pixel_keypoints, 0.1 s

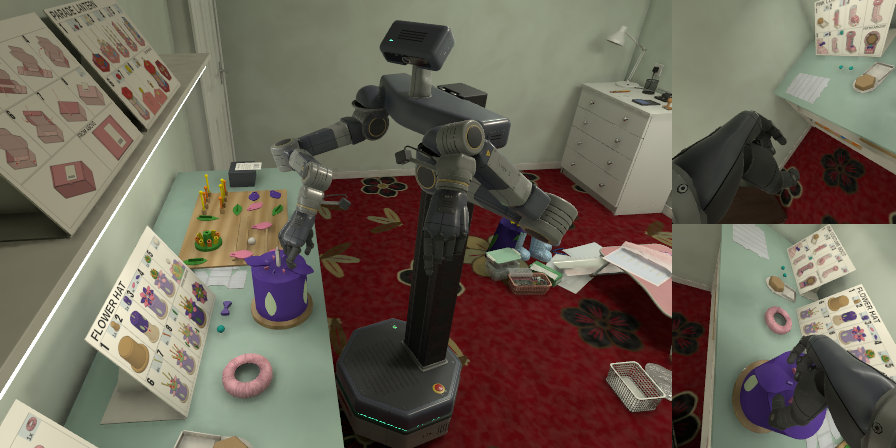R -97 102 1221, -2 82 58, -49 50 -72, 32, tips 15 14 109, 15 80 110, 6 43 68, -9 41 60, -21 40 54. L 185 69 861, -1 85 53, 31 -50 81, 26, tips 15 -18 125, 15 -75 126, 6 -44 74, -10 -40 66, -22 -39 60. Base. Camera 1730, 0 -85 -53

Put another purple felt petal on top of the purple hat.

R457475505464521507452538502t499499502i500501501m500500506r500499502l500499504 L601472500595541503592563497t500500500i500500500m500500499r500500500l500500500
